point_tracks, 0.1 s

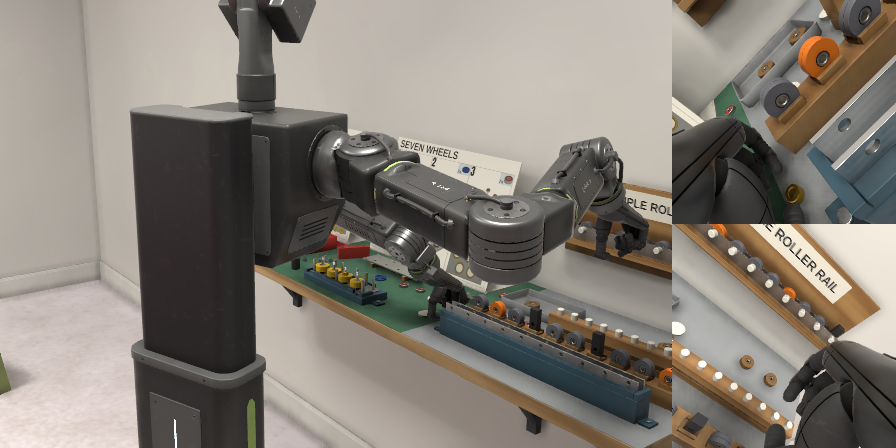R 462 59 1364, 0 97 26, 86 -13 49, 12, tips 14 22 91, 14 57 92, 6 36 62, -8 34 55, -18 33 50. L 227 192 1686, 0 96 27, -85 13 -50, 18, tips 14 -18 90, 14 -60 92, 5 -37 63, -8 -34 56, -18 -33 50. Base. Camera 640, 1 -96 -27
0: (620.3, 187.9, 1.333)
1: (606.7, 260.1, 1.356)
2: (620.2, 257.1, 1.372)
3: (0.014, 0.022, 0.091)
4: (0.014, 0.057, 0.092)
5: (0.006, 0.036, 0.062)
6: (-0.008, 0.034, 0.055)
7: (-0.018, 0.033, 0.050)
10: (448.4, 261.1, 1.655)
11: (438.7, 318.7, 1.677)
12: (453.2, 315.1, 1.696)
13: (0.014, -0.018, 0.090)
14: (0.014, -0.060, 0.092)
15: (0.005, -0.037, 0.063)
16: (-0.008, -0.034, 0.056)
17: (-0.018, -0.033, 0.050)
base: (0.000, 0.000, 0.000)

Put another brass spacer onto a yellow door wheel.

0: (620.5, 187.9, 1.333)
1: (606.9, 260.1, 1.356)
2: (620.4, 257.1, 1.372)
6: (-0.008, 0.034, 0.056)
7: (-0.017, 0.032, 0.050)
10: (448.3, 266.3, 1.658)
11: (439.5, 323.4, 1.681)
12: (452.2, 320.4, 1.698)
13: (0.014, -0.021, 0.090)
14: (0.014, -0.056, 0.092)
15: (0.006, -0.036, 0.062)
17: (-0.018, -0.033, 0.051)
